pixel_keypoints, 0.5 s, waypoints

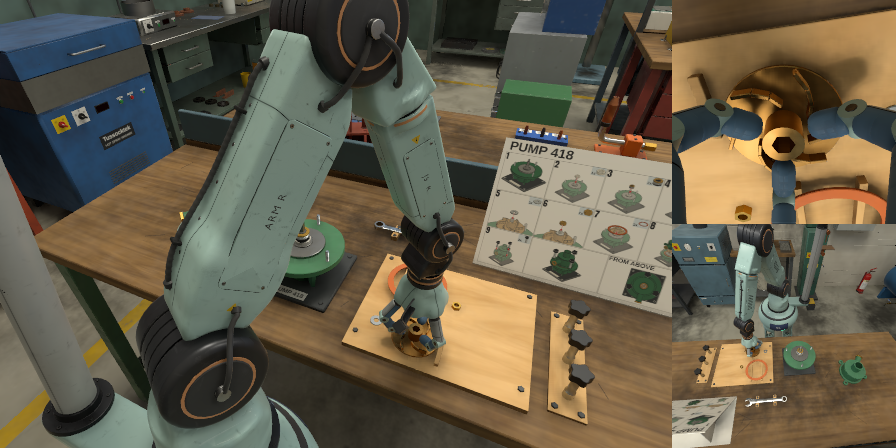R 155 211 767, 2 79 61, -46 -53 71, 36, tips 0 -25 132, 23 13 132, -23 13 133. Base. Camera 653, -2 -79 -61

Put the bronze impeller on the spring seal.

R585596500585672506572647494t500505500i493496500m507496500
